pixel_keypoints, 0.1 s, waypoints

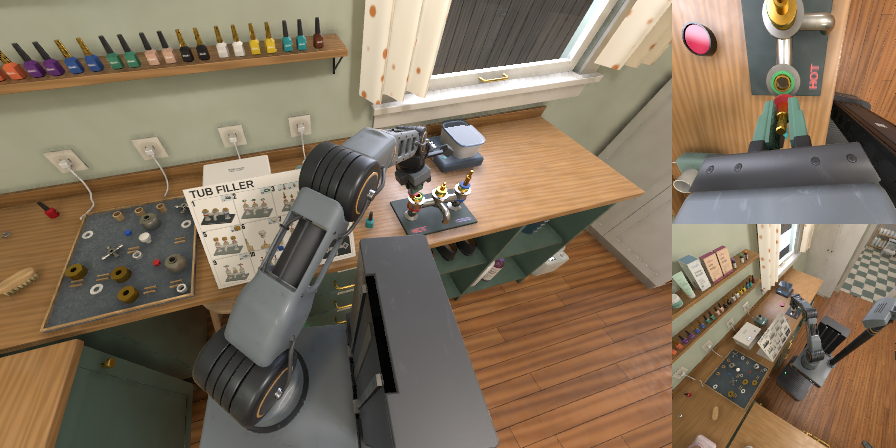R 237 -115 814, 31 47 83, 43 71 -56, 14. Base. Head -95 52. Camera 739, 0 -62 -79

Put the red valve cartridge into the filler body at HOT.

R578400505578437499582442509 B499500501 E501500
